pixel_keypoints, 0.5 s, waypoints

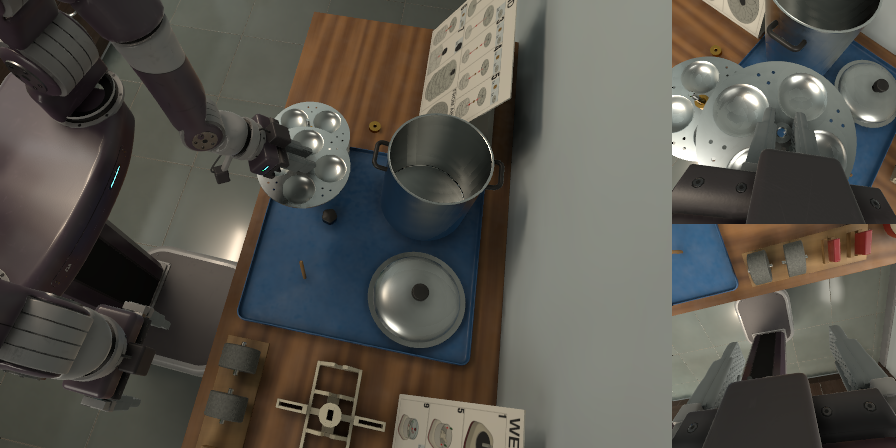R -263 186 606, 0 38 92, -24 90 -37, 94. L -58 -121 836, 66 13 74, 25 89 -38, 20. Base. Camera 971, 0 -39 -92

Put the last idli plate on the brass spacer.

R264684500323641500290765500 L426301560474336560471325551 B500500500
